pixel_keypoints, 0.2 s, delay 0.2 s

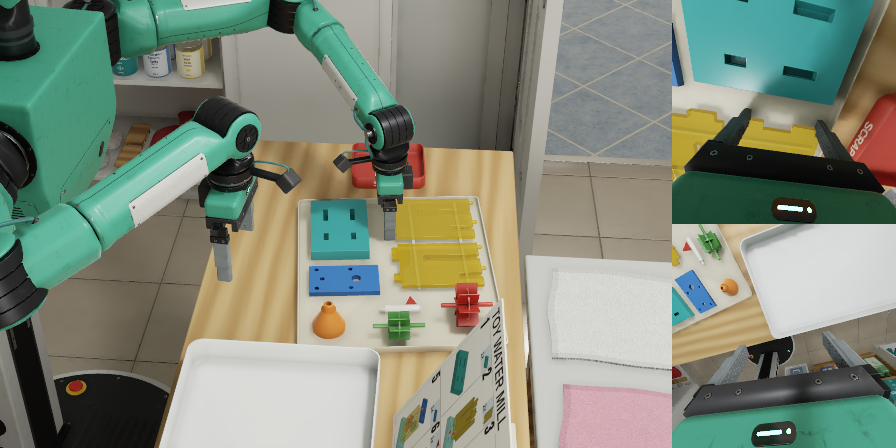R -147 34 1647, 1 79 61, -20 60 -78, 110. L 101 -12 2178, 1 79 61, -3 -61 79, 94. Base. Camera 2187, -1 -79 -61

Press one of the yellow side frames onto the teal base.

R416421510430490501404545523 L551392491550446489552493492 B500500500
